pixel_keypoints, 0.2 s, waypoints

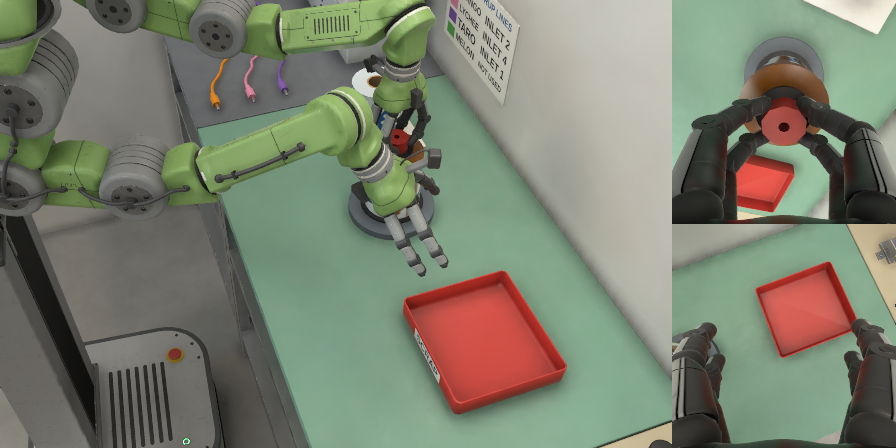R 140 5 1210, 55 57 61, 0 74 -68, 126, tips 18 -74 147, 18 74 147, -18 74 147, -18 -74 147. L 110 -154 1430, 0 68 73, 80 -44 41, 22, tips 19 19 146, 18 -19 146, -18 -19 146, -18 18 146. Base. Camera 1128, 0 -68 -73

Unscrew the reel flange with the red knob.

R549433500t500500500i500500500m500500500r500500500 L563292498562364499556378498t500486495i501518493m501517493r501483493 B500500500
